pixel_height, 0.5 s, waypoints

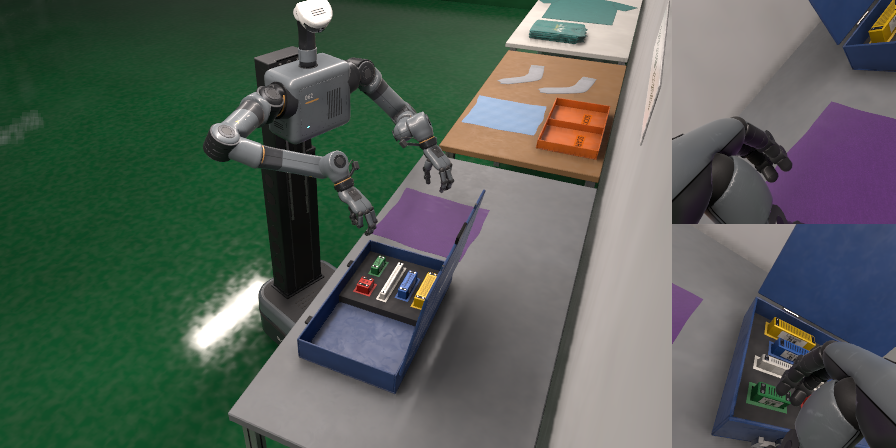R 60 1086 1489, 1 100 1, 68 0 -74, 52, tips 17 13 123, 27 81 125, 6 81 124, -13 40 67. L 332 1087 1732, 1 100 0, -68 0 74, 52, tips 17 -13 124, 27 -81 125, 6 -81 124, -13 -41 66. Base. Camera 1237, -1 59 81, 100 2 0

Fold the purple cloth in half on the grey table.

R361225151500500500501t500500500i500500500m500500500r500500500 L435184150500500500500t500499500i500501500m500500500r500500500 B433494609
